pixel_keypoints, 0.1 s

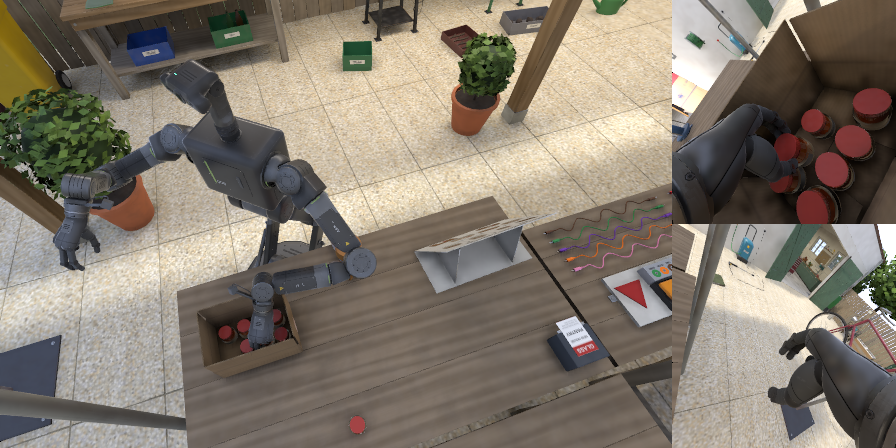R -760 104 1068, -2 72 70, -29 67 -69, 55, tips 15 12 124, 24 82 125, 6 82 125, -10 40 66, -21 39 59. L -246 379 1171, 5 54 84, 21 -83 52, 38, tips 15 -19 124, 24 -72 125, 6 -73 125, -10 -43 56, -22 -42 51. Base. Camera 1281, -5 -54 -84

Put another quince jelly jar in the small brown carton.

R233508500263535503242565497t500500500i500501500m500500500r500500500l500500499 L419654516430660511425679518t502480495i499510498m500509497r500500500l500500500 B500500500
